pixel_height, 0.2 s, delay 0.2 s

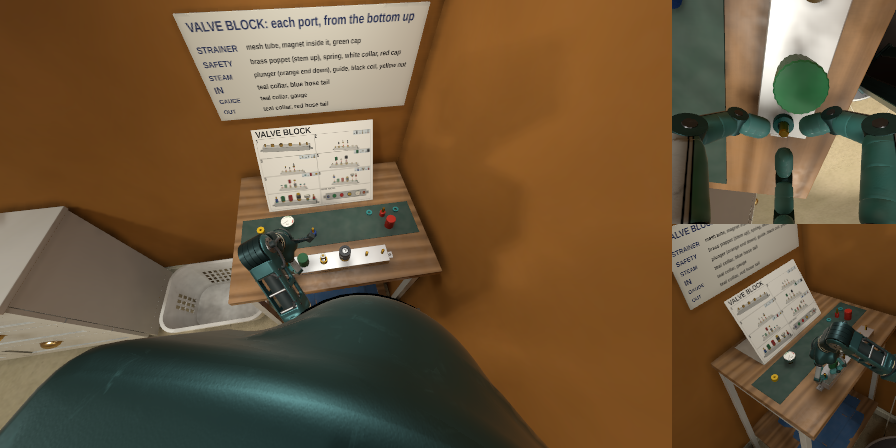R -158 676 285, 0 100 0, -18 0 -98, 32, tips 0 -23 135, 21 12 136, -21 12 136. Base. Head 20 57. Camera 725, 0 84 54, 100 0 0

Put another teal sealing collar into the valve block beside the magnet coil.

R297245113500512500500t500500500i499500500m500501500 B500500500
